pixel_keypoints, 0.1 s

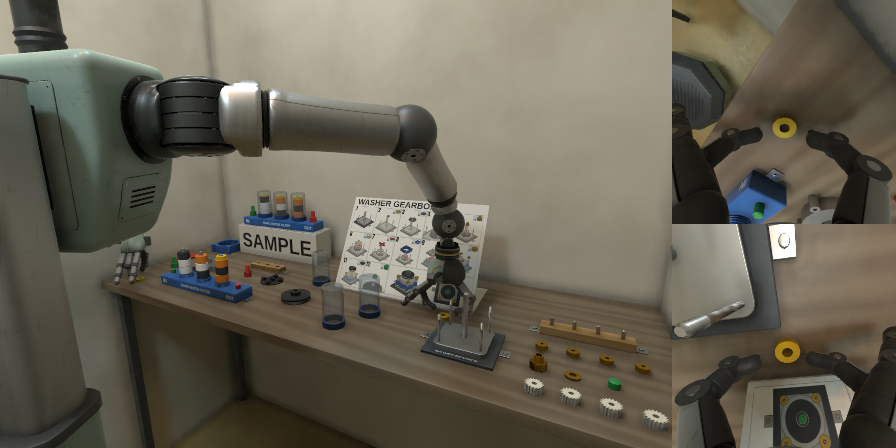R 278 225 995, 3 98 22, -83 -10 55, 46, tips 0 -33 129, 23 103 129, 0 30 131, -23 103 129. L -679 172 1341, 2 98 21, -5 -21 98, 45, tips 0 33 129, 23 -102 129, 0 -30 131, -23 -102 129. Base. Camera 1291, -3 -97 -22

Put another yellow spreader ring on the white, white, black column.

R609563500621635498594625502t500500501i500500500m500500500r500500500 L300525501307570498301579505t500497500i500500500m500503500r500500500 B500500500
